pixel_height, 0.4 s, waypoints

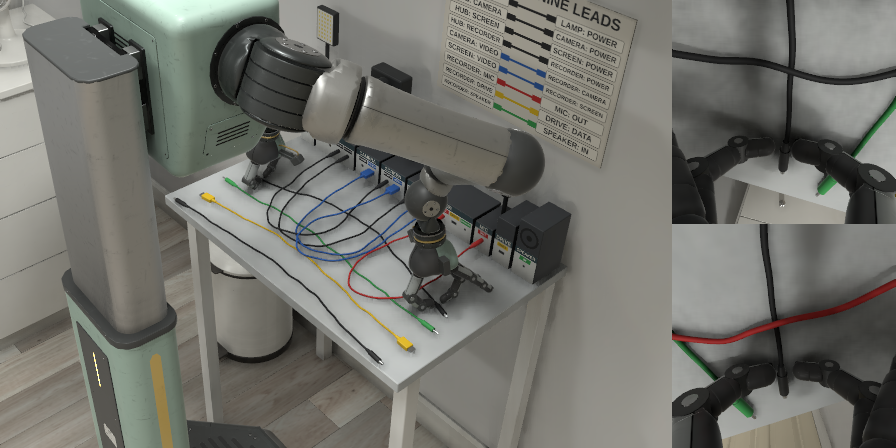R 222 1154 1253, 17 98 -13, 90 -10 42, 13, tips 0 -16 128, 23 103 129, 0 15 130, -23 103 129. L -145 1154 1664, -11 98 19, -55 10 -83, 13, tips 0 16 128, 23 -103 129, 0 -15 130, -23 -100 132. Base. Camera 1156, 1 61 79, 100 -2 0

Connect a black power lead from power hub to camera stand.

R436305000500500500490t500504501i500500500m500493500r500500500 L261180000500500500490t500496501i500500500m500507500r500496496 B500500500
